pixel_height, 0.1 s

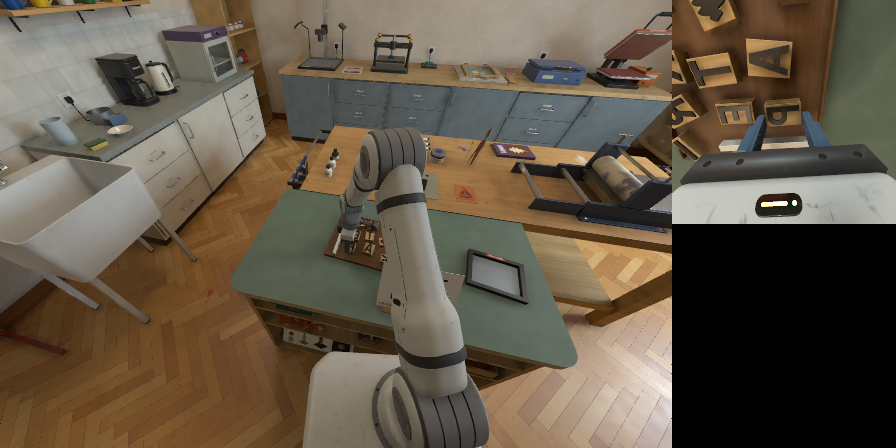R 52 736 582, 0 100 0, -26 0 -97, 51. Base. Camera 769, 0 73 69, 100 0 0

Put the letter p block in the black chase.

R348244033500500500490 B500500500
